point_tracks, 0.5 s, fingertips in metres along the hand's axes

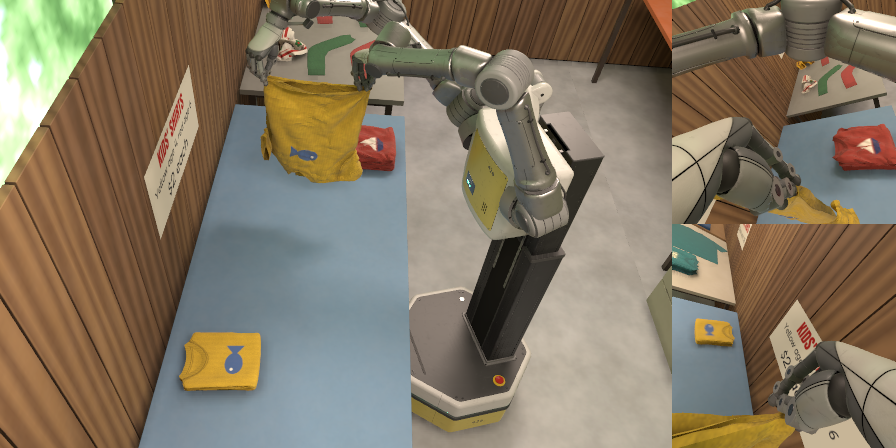R -204 -424 1755, -4 67 74, -69 52 -51, 0, tips 21 62 128, 29 62 137, 5 46 130, -11 52 132. L 93 -401 1752, -4 67 74, 52 64 -56, 0, tips 19 -50 133, 28 -56 136, 5 -40 129, -11 -51 131. Base. Camera 1590, 4 -67 -74
0: (262.8, 39.2, 1.667)
1: (267.2, 75.1, 1.760)
2: (262.0, 77.8, 1.750)
3 thumb: (0.021, 0.062, 0.128)
4 index: (0.029, 0.062, 0.137)
5 middle: (0.005, 0.046, 0.130)
6 ring: (-0.011, 0.052, 0.132)
10: (370.5, 47.3, 1.664)
11: (369.0, 86.0, 1.747)
12: (365.2, 82.4, 1.758)
13 thumb: (0.019, -0.050, 0.133)
14 index: (0.028, -0.056, 0.136)
15 middle: (0.005, -0.040, 0.129)
16 ring: (-0.011, -0.051, 0.131)
base: (0.000, 0.000, 0.000)

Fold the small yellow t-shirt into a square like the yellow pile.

0: (263.0, 36.7, 1.673)
1: (267.4, 72.4, 1.767)
2: (262.2, 75.1, 1.757)
3 thumb: (0.023, 0.087, 0.110)
4 index: (0.020, 0.033, 0.122)
5 middle: (0.005, 0.045, 0.129)
10: (370.4, 44.7, 1.670)
11: (368.8, 83.2, 1.754)
12: (365.0, 79.6, 1.765)
13 thumb: (0.024, -0.089, 0.107)
14 index: (0.017, -0.026, 0.120)
15 middle: (0.005, -0.038, 0.128)
16 ring: (-0.012, -0.052, 0.131)
